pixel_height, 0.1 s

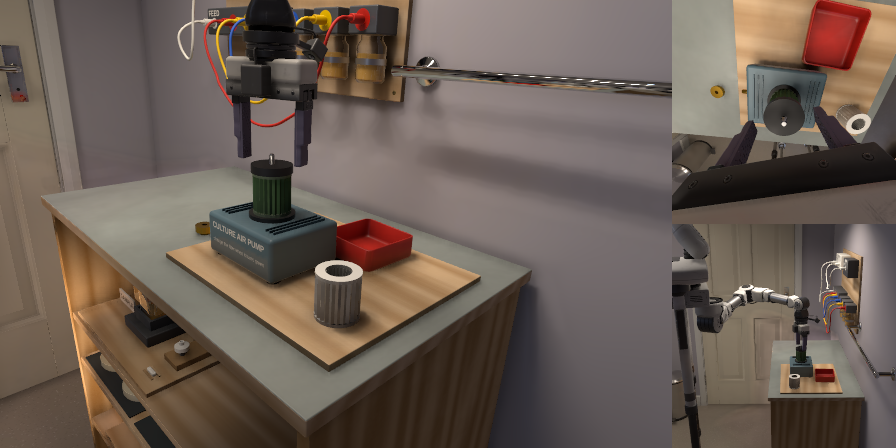R -82 129 615, 0 100 0, 90 0 -44, 80. Camera 294, 1 35 94, 100 -4 0

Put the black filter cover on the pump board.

R271160155500500500500
